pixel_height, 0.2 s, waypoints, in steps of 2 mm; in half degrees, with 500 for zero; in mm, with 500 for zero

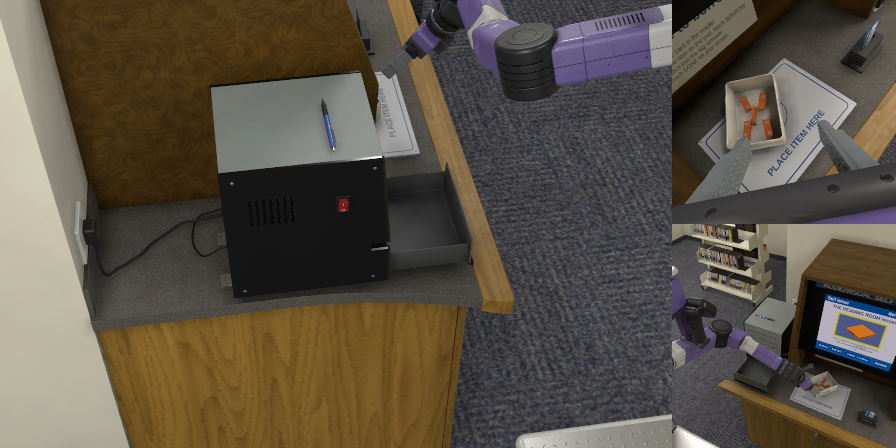R 115 1271 1726, -51 81 30, 49 -1 87, 80. Camera 2323, -1 72 70, 100 1 0

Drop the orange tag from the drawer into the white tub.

done
